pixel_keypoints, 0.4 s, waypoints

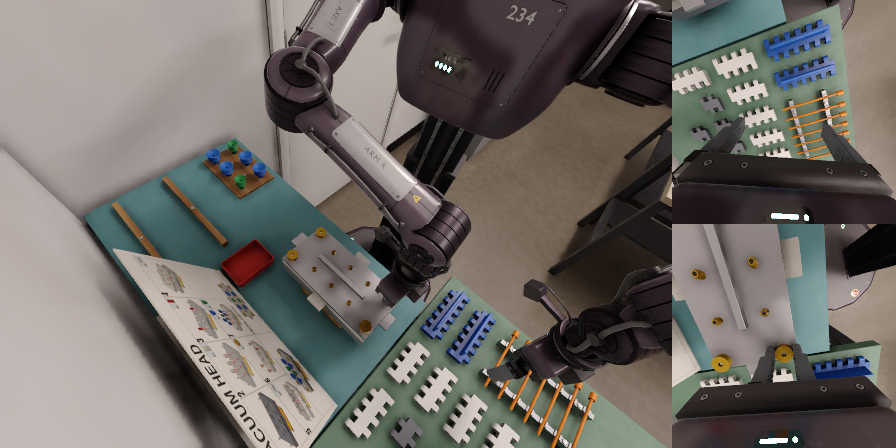R 125 159 674, -10 55 83, 76 -50 42, 25. L 331 245 547, -10 55 83, 92 -28 29, 110. Base. Camera 740, 9 -55 -83

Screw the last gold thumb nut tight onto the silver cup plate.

R571573498545615498565597500 L730680500 B500500500
